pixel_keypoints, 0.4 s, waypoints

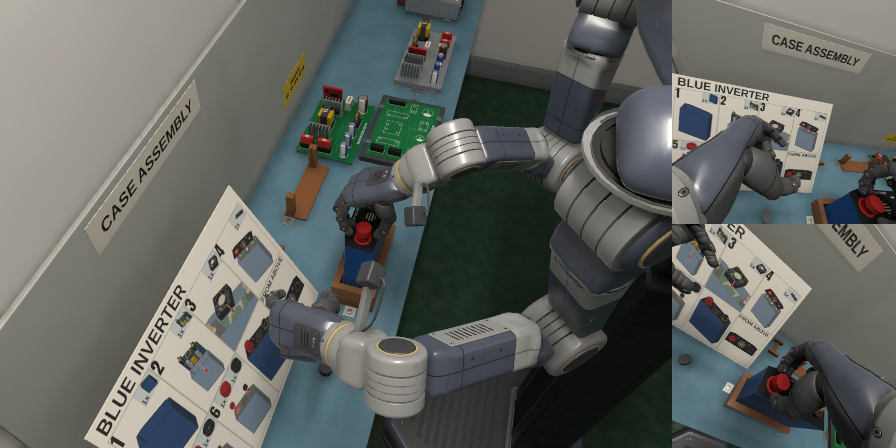R 47 8 945, -2 61 79, -95 -26 18, 32, tips 15 23 124, 24 70 125, 7 71 125, -10 40 65, -21 39 59. L -47 103 806, 1 -20 98, 100 3 0, 32, tips 15 -14 124, 15 -79 126, 6 -44 74, -10 -40 66, -22 -39 60. Base. Camera 950, 2 -62 -79

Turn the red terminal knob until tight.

R533432501542495515512515486t500500500i500499500m500500500r500500500l500500500 L460654500485607500446605500t500500500i500500500m500501499r500500500l500500500 B500500500
